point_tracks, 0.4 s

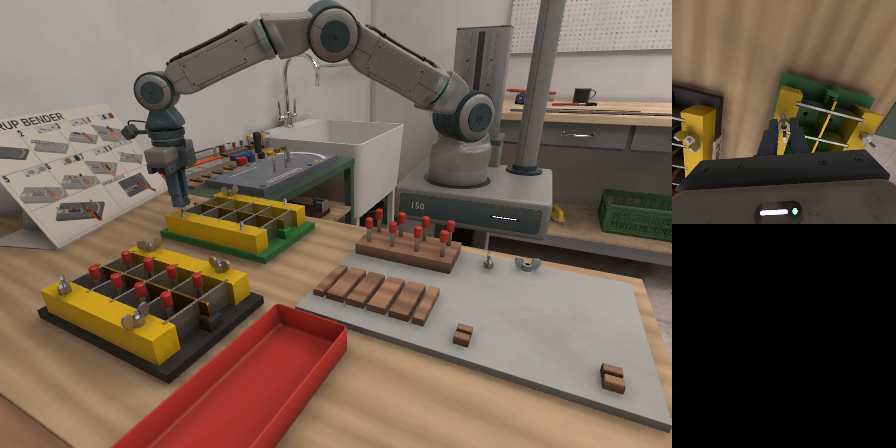R -337 -53 829, 3 91 41, 14 -41 90, 16. Base. Camera 371, -3 -92 -40
0: (168.1, 143.4, 0.780)
1: (175.4, 201.5, 0.813)
2: (183.7, 195.7, 0.845)
base: (0.000, 0.000, 0.000)

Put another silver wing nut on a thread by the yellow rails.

0: (168.5, 144.6, 0.781)
1: (177.1, 201.5, 0.820)
2: (181.8, 198.3, 0.838)
